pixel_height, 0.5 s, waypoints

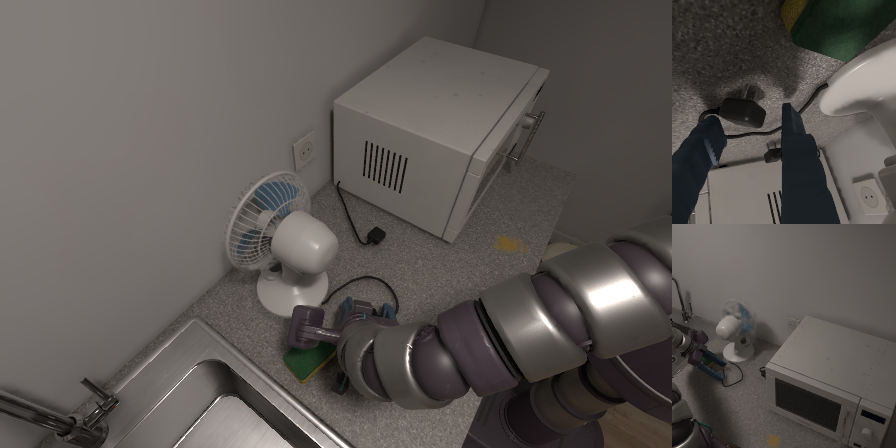R 33 689 359, -4 74 67, -98 -16 12, 68. Camera 737, 0 76 65, 100 0 0

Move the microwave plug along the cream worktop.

R352301090501498501500
